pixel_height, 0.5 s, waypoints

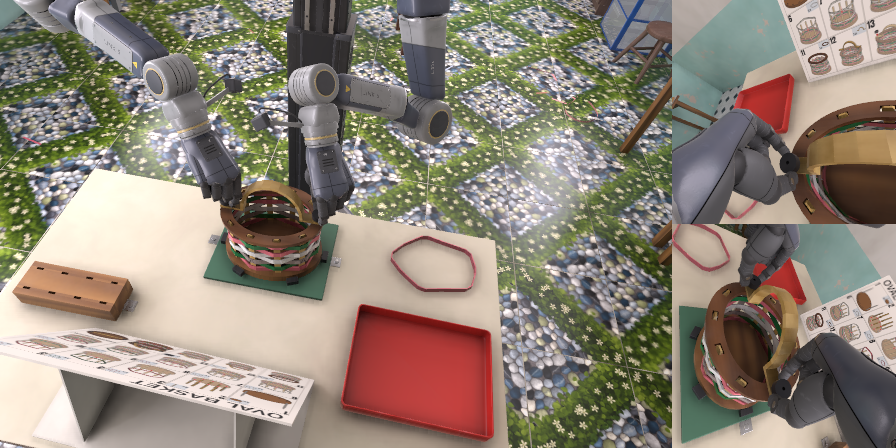R -163 661 598, -1 100 0, 64 1 -77, 9, tips 16 30 124, 15 63 125, 7 43 65, -10 40 58, -22 41 53. L 17 660 565, 0 100 0, -33 0 94, 9, tips 13 -30 124, 16 -64 125, 6 -43 64, -10 -41 58, -22 -41 52. Base. Camera 813, 6 77 63, 100 -7 0

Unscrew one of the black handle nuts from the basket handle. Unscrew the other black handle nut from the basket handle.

R226196152499550499505t500496500i500503500r500500501l500500501 L318213153499550500506t500503500i499497500m500500500r500500500l500501501 B500500500
